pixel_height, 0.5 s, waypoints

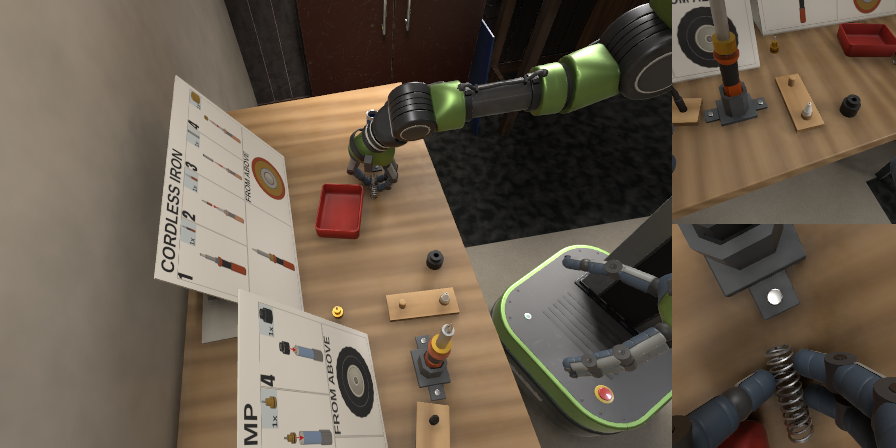R 23 664 542, 3 99 12, 98 0 -21, 13, tips 0 -14 145, 12 14 147, -12 19 146. L 274 515 179, -79 57 23, 28 0 96, 126, tips 0 75 145, 12 -74 147, -12 -74 147. Camera 682, -7 84 54, 100 9 0

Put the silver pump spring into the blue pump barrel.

R372174038500500500487t500506497i500494498m500494499 L576311168
